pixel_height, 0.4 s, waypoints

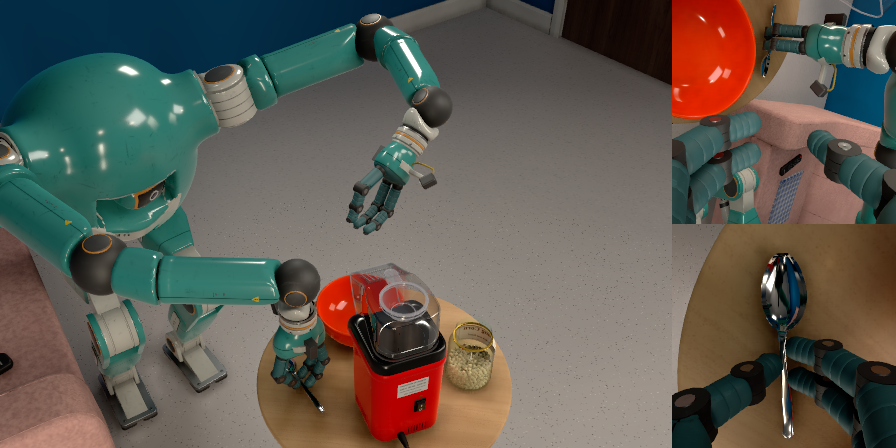R -83 1002 836, -3 100 5, 82 0 57, 2, tips 0 -10 145, 12 9 147, -12 10 146. L 23 806 1023, -56 62 -56, -39 -79 -48, 30, tips 0 24 145, 12 -23 146, -12 -23 146. Camera 1024, -1 62 78, 100 2 0

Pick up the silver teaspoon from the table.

R298315115500480500498t500507497i500495498m500496498 L340261176460484538501t500500500i500500500m500500500
